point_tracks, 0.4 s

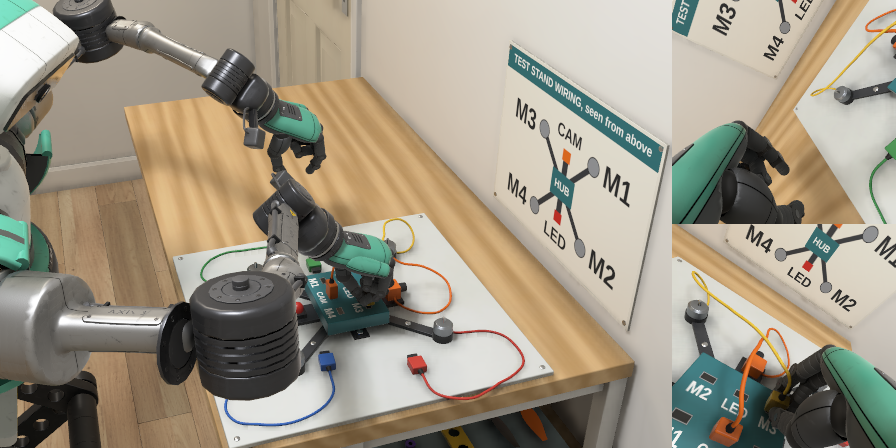R 43 103 1240, 7 79 61, 96 -22 18, 0, tips 18 42 123, 23 62 127, 5 42 118, -10 43 56, -22 41 51. L -63 -88 1384, -8 63 77, -97 14 -21, 17, tips 15 -24 124, 15 -69 125, 7 -44 74, -10 -40 66, -21 -39 60. Base. Camera 779, 0 -86 -52
0: (360.9, 229.6, 1.167)
1: (358.4, 296.4, 1.239)
2: (371.6, 293.1, 1.242)
3: (0.018, 0.042, 0.123)
4: (0.023, 0.062, 0.127)
5: (0.005, 0.042, 0.118)
6: (-0.010, 0.043, 0.056)
7: (-0.022, 0.041, 0.051)
10: (299.2, 113.7, 1.291)
11: (284.4, 169.5, 1.380)
12: (306.9, 166.6, 1.388)
13: (0.015, -0.024, 0.124)
14: (0.015, -0.069, 0.125)
15: (0.007, -0.044, 0.074)
16: (-0.010, -0.040, 0.066)
17: (-0.021, -0.039, 0.060)
base: (0.000, 0.000, 0.000)

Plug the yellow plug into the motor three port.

0: (362.1, 238.7, 1.177)
1: (358.8, 304.7, 1.248)
2: (371.9, 301.5, 1.252)
3: (0.019, 0.071, 0.107)
4: (0.019, 0.036, 0.116)
5: (0.005, 0.039, 0.117)
6: (-0.010, 0.044, 0.055)
7: (-0.021, 0.041, 0.051)
10: (300.6, 114.1, 1.293)
11: (285.6, 169.8, 1.381)
12: (308.1, 167.0, 1.389)
16: (-0.010, -0.040, 0.065)
